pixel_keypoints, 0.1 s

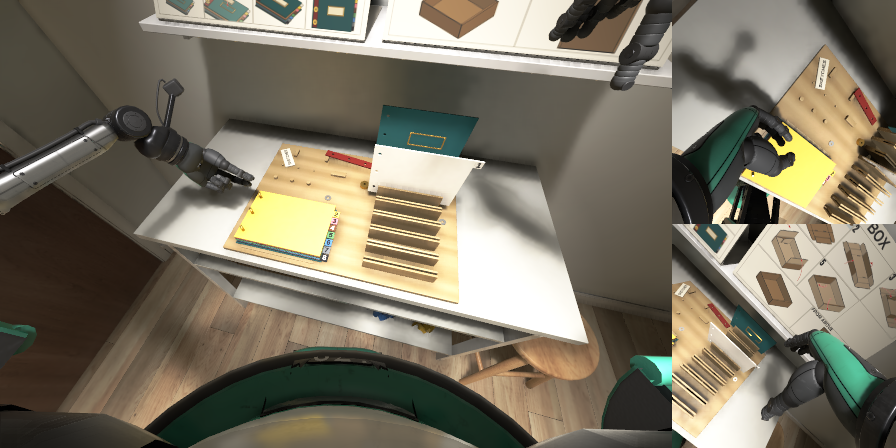R 278 -190 263, 0 56 83, 2 -83 56, 96, tips 15 -12 123, 21 106 124, 4 106 125, -13 107 122, -28 104 102. L -209 -107 565, 88 38 30, 33 -1 -94, 16, tips 15 -32 124, 24 -63 125, 7 -63 125, -10 -41 66, -21 -39 59. Base. Head 1 52. Camera 526, 0 -55 -83

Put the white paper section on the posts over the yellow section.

R884069500 L359392494413423494415425483t500500500i500500500m500500500r500500500l500500500 B500500500 E500500
